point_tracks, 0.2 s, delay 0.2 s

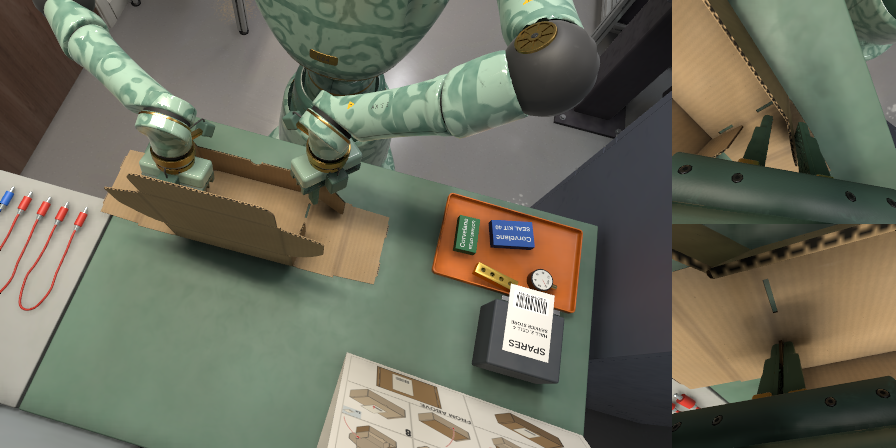R -285 -33 842, -13 61 78, 97 26 -4, 2. L -25 -58 828, -9 42 90, 86 -43 28, 28. Base. Camera 1591, 6 -34 -94
0: (174.6, 160.0, 0.748)
1: (178.8, 204.2, 0.842)
2: (189.9, 207.2, 0.841)
10: (326.3, 155.9, 0.720)
11: (332.9, 186.7, 0.835)
12: (310.4, 197.3, 0.821)
base: (0.000, 0.000, 0.000)

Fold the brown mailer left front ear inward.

0: (175.5, 163.4, 0.757)
1: (180.3, 206.3, 0.852)
2: (190.4, 209.1, 0.851)
10: (343.6, 155.9, 0.723)
11: (344.9, 188.0, 0.837)
12: (328.4, 195.8, 0.826)
